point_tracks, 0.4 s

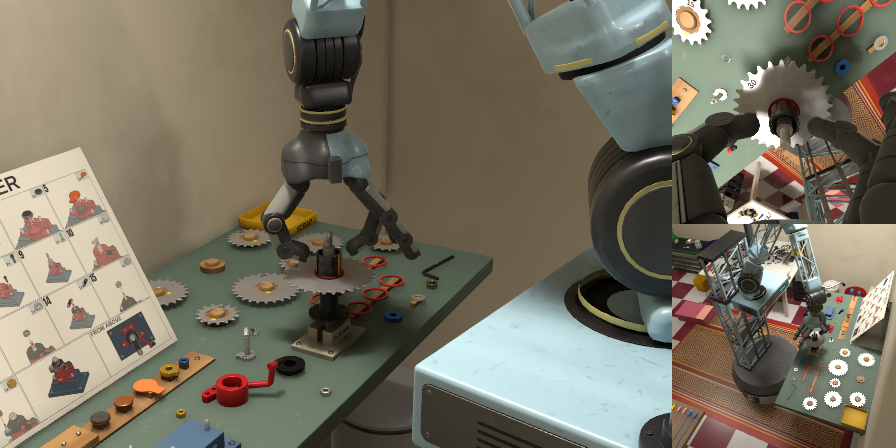R -11 39 1232, 3 93 37, 97 -11 21, 50, tips 0 -38 161, 30 107 169, 0 35 163, -30 109 169. Camera 618, 0 -93 -36
0: (324.1, 167.5, 1.188)
1: (301.9, 254.5, 1.225)
2: (351.8, 248.3, 1.240)
3: (0.000, -0.038, 0.161)
4: (0.030, 0.107, 0.169)
5: (0.000, 0.035, 0.163)
6: (-0.030, 0.109, 0.169)

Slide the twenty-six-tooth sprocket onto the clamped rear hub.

0: (301.4, 145.7, 1.232)
1: (268.5, 230.9, 1.267)
2: (339.8, 224.6, 1.284)
3: (0.000, -0.056, 0.176)
4: (0.030, 0.123, 0.158)
5: (0.000, 0.053, 0.178)
6: (-0.030, 0.123, 0.158)
